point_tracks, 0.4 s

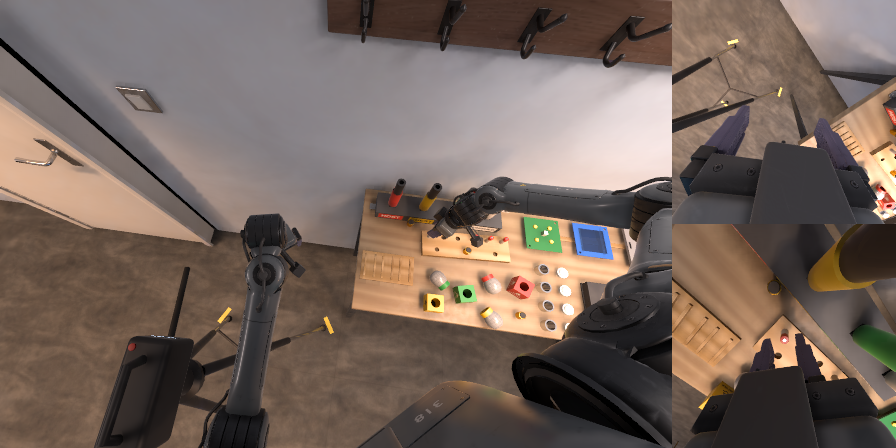R 331 18 937, -11 27 96, 65 -70 28, 32. L -150 71 752, -6 26 96, 85 -49 19, 94. Base. Camera 967, 0 -36 -93
0: (453.4, 218.2, 0.823)
1: (430.4, 234.2, 0.930)
2: (439.1, 223.0, 0.945)
10: (271.9, 240.4, 0.636)
11: (297.5, 238.9, 0.763)
12: (259.4, 260.7, 0.741)
base: (0.000, 0.000, 0.000)

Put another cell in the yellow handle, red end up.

0: (450.9, 221.2, 0.844)
1: (428.7, 236.5, 0.951)
2: (437.2, 225.5, 0.965)
10: (272.0, 240.4, 0.636)
11: (297.6, 238.9, 0.763)
12: (259.5, 260.7, 0.741)
